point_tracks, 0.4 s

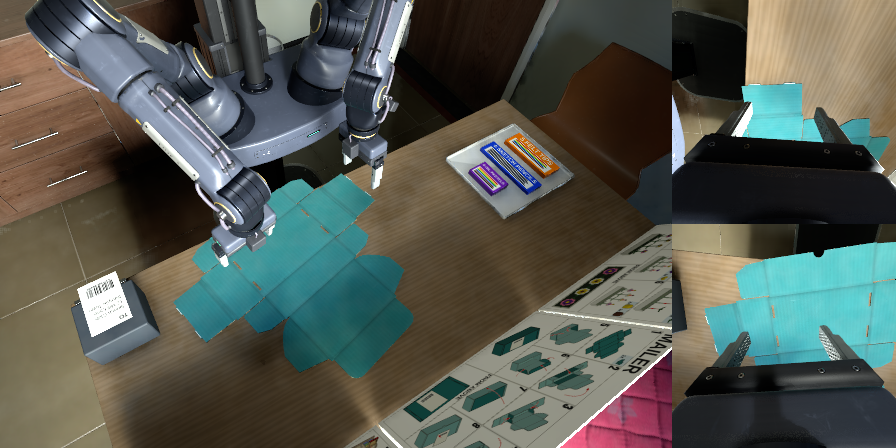R -184 42 839, -17 38 91, 74 -56 38, 100. L 59 -127 970, 2 58 82, 62 63 -46, 90. Base. Camera 847, 2 -53 -85
0: (243.2, 220.8, 0.730)
1: (220.5, 261.1, 0.816)
2: (268.4, 227.0, 0.861)
10: (361.8, 131.3, 0.872)
11: (375.5, 183.3, 0.945)
12: (345.4, 156.7, 0.996)
base: (0.000, 0.000, 0.000)

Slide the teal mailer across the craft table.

0: (284.3, 228.9, 0.758)
1: (257.1, 266.1, 0.844)
2: (300.4, 231.5, 0.890)
10: (359.8, 133.9, 0.883)
11: (371.1, 186.6, 0.953)
12: (345.5, 157.9, 1.008)
